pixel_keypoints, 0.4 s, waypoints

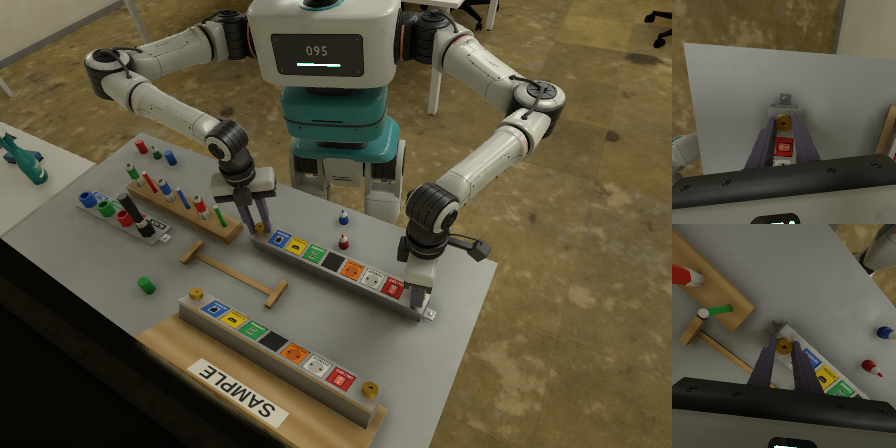R -182 7 936, 9 64 77, 99 -11 -2, 26. L 165 140 785, 8 63 77, -30 75 -59, 26. Base. Camera 771, -9 -63 -77

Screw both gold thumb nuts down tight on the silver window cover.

R411450501422499506426507495 L586552500577605515586600484 B500500500
